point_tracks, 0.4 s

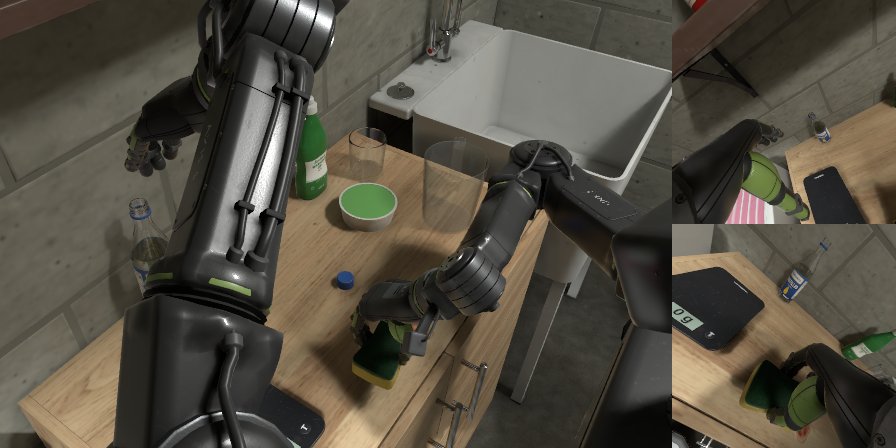R 67 180 885, 0 74 68, -83 -38 41, 42, tips 14 12 125, 24 69 126, 7 69 126, -10 41 65, -21 39 58. L -123 -50 591, 0 67 74, 86 38 -33, 96, tips 15 12 123, 21 -106 124, 4 -106 125, -13 -107 122, -28 -104 102. Camera 1598, 0 -74 -67
0: (384.5, 291.7, 0.803)
1: (398.4, 355.1, 0.872)
2: (362.3, 335.7, 0.897)
3: (0.014, 0.012, 0.125)
4: (0.024, 0.069, 0.126)
5: (0.007, 0.069, 0.126)
6: (-0.010, 0.041, 0.065)
7: (-0.021, 0.039, 0.058)
10: (188.0, 67.0, 0.502)
11: (258.1, 193.1, 0.572)
12: (164.6, 152.1, 0.611)
13: (0.015, 0.012, 0.123)
14: (0.021, -0.106, 0.124)
15: (0.004, -0.106, 0.125)
16: (-0.013, -0.107, 0.122)
17: (-0.028, -0.104, 0.102)

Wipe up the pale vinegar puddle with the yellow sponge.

0: (403.5, 240.7, 0.865)
1: (411.6, 300.9, 0.937)
2: (384.3, 290.3, 0.954)
3: (0.015, 0.020, 0.125)
4: (0.024, 0.065, 0.125)
5: (0.006, 0.065, 0.125)
10: (184.9, 109.3, 0.529)
11: (254.3, 207.2, 0.620)
12: (156.6, 170.2, 0.640)
